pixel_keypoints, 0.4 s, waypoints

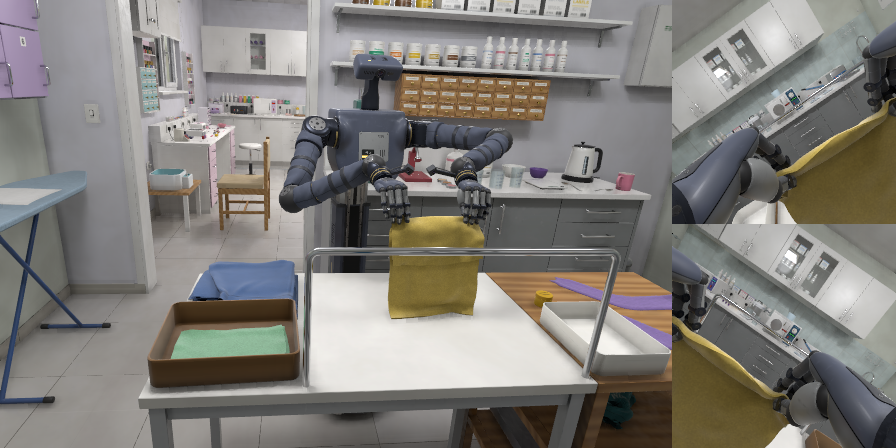R 180 -14 1141, 16 96 -22, 19 -25 -95, 0, tips 15 37 125, 23 54 127, 2 49 126, -12 44 120, -28 49 109. L 361 -12 1160, -11 96 -25, -5 25 97, 2, tips 16 -35 125, 21 -51 126, 5 -53 126, -12 -44 121, -28 -49 109. Base. Camera 614, 4 -95 -31

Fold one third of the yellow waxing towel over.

R554437529560500532563497533t505533485i496480491m503490495r501500500l500500500 L626440527623500528625499535t503465483i498517491m500511495r501501500l500500500 B500500500
